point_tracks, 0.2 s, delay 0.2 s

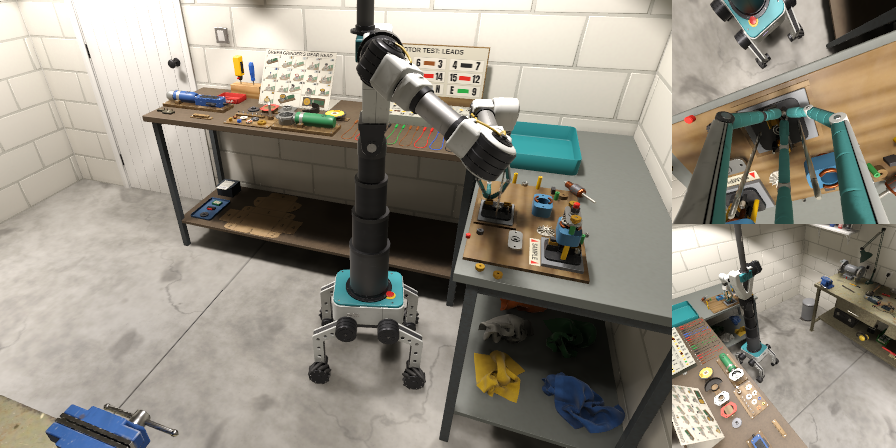R 520 -99 1499, 3 84 54, 94 -20 26, 9, tips 0 -11 198, 10 5 199, -9 5 198. Base. Camera 1658, -2 -84 -54
0: (494.4, 161.5, 1.434)
1: (484.7, 194.6, 1.495)
2: (492.0, 193.0, 1.503)
3: (0.000, -0.011, 0.198)
4: (0.010, 0.005, 0.199)
5: (-0.009, 0.005, 0.198)
base: (0.000, 0.000, 0.000)

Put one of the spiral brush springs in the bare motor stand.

0: (493.9, 162.9, 1.437)
1: (485.4, 195.7, 1.500)
2: (490.4, 194.6, 1.505)
3: (0.000, -0.004, 0.196)
4: (-0.003, -0.002, 0.193)
5: (0.002, -0.001, 0.194)
